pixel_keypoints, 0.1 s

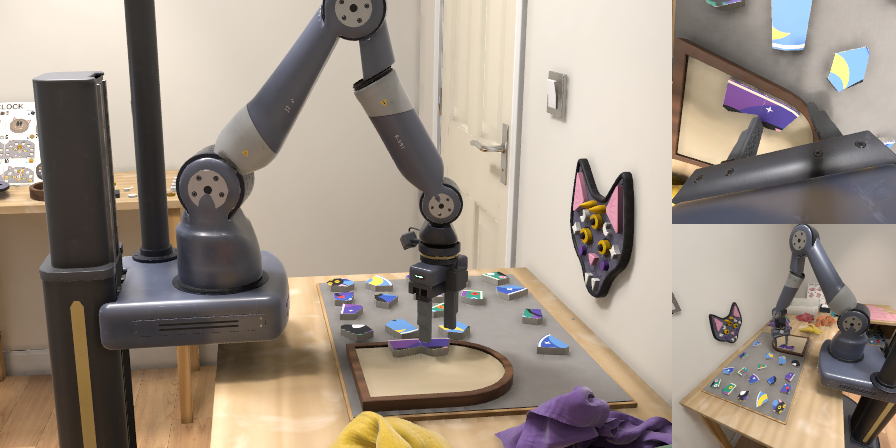R 174 177 1448, 1 97 26, 65 -20 73, 65. Base. Camera 611, -1 -97 -26

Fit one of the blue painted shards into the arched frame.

R599531534586638534610619532 B500500500
